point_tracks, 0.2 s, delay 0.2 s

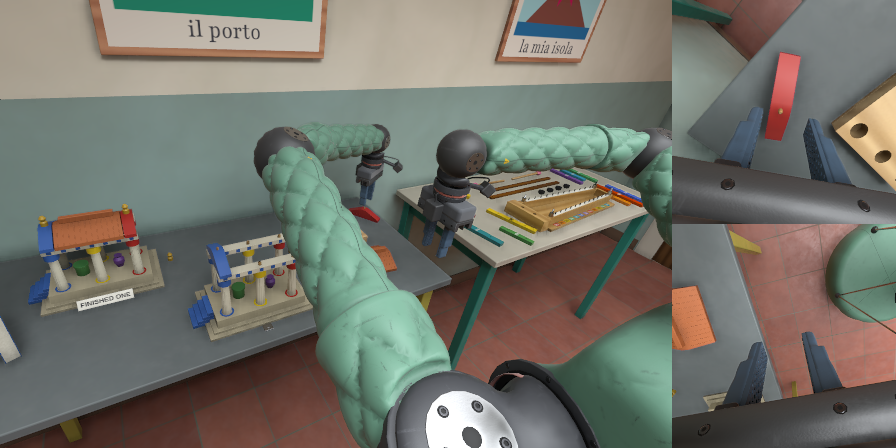R 211 47 795, -9 85 53, 48 50 -72, 36. L 101 -85 1248, -10 85 52, -48 42 -77, 41. Camera 651, 9 -84 -53
0: (447.9, 195.1, 0.732)
1: (425.1, 237.9, 0.815)
2: (442.6, 252.1, 0.775)
10: (370.4, 164.5, 1.185)
11: (361.2, 201.1, 1.224)
12: (368.9, 194.4, 1.271)

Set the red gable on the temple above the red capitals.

0: (447.7, 195.2, 0.731)
1: (425.0, 237.9, 0.814)
2: (442.4, 252.1, 0.774)
10: (370.5, 167.7, 1.194)
11: (361.6, 203.9, 1.234)
12: (368.8, 196.8, 1.282)
